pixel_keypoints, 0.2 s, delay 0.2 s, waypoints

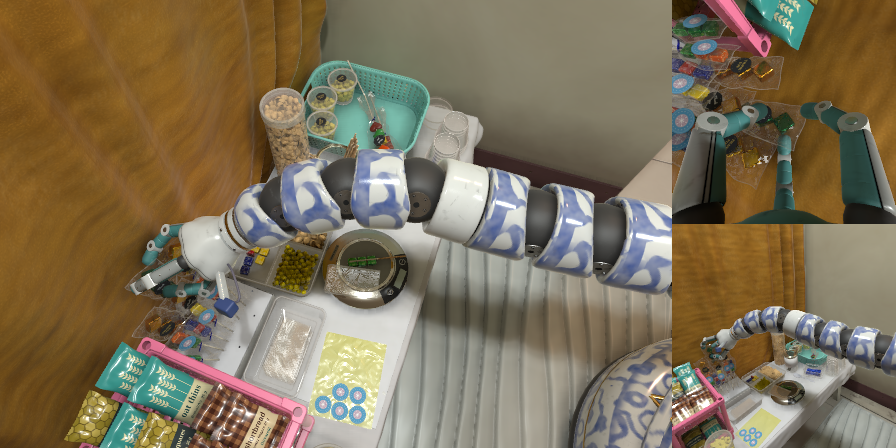R -259 77 697, -83 43 37, -56 -63 -54, 44, tips 0 -30 147, 26 15 146, -26 15 147. Camera 1185, -3 -45 -89

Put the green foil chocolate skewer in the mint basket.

R381530503334597500305565507t500505500i496498500m505497500
